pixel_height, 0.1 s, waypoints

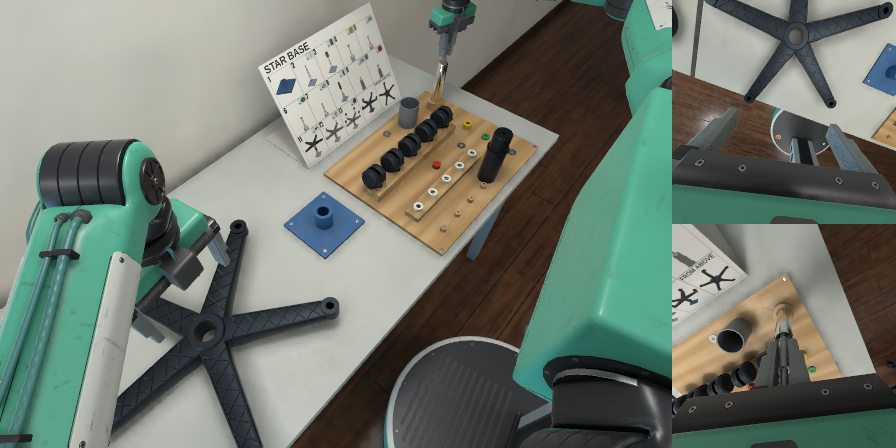R 283 653 1040, 0 100 0, 90 0 44, 12. L -200 457 219, 0 100 0, 52 0 85, 110. Base. Camera 843, -3 82 57, 100 3 0

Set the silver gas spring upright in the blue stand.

R449031250500500501488 L188292386500500500500 B500500500
